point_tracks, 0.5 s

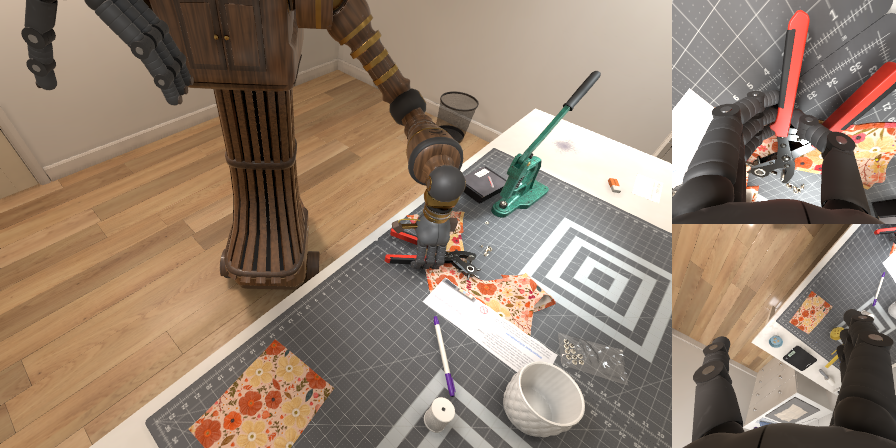R -253 -165 414, -4 69 73, 100 3 3, 126, tips 0 -75 145, 23 74 147, 0 74 147, -23 74 147. L 217 85 920, -4 72 69, -4 -69 72, 10, tips 0 15 144, 23 -12 146, 0 -13 147, -23 -15 146. Camera 740, 4 -69 -73
0: (56.2, -54.0, 0.327)
1: (44.5, 74.5, 0.412)
2: (175.9, 80.0, 0.416)
3: (0.000, -0.075, 0.145)
4: (0.023, 0.074, 0.147)
5: (0.000, 0.074, 0.147)
6: (-0.023, 0.074, 0.147)
10: (432.4, 222.5, 0.837)
11: (420.2, 252.6, 0.930)
12: (422.8, 261.7, 0.909)
13: (0.000, 0.015, 0.144)
14: (0.023, -0.012, 0.146)
15: (0.000, -0.013, 0.147)
16: (-0.023, -0.015, 0.146)

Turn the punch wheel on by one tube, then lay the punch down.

0: (46.4, -37.2, 0.324)
1: (53.0, 89.7, 0.414)
2: (159.3, 96.7, 0.403)
3: (0.000, -0.063, 0.145)
4: (0.023, 0.061, 0.147)
5: (0.000, 0.061, 0.147)
6: (-0.023, 0.061, 0.147)
10: (433.1, 213.4, 0.811)
11: (421.0, 246.9, 0.901)
12: (422.6, 253.0, 0.887)
13: (0.000, -0.011, 0.130)
14: (0.023, 0.001, 0.140)
15: (0.000, 0.002, 0.141)
16: (-0.023, 0.000, 0.140)
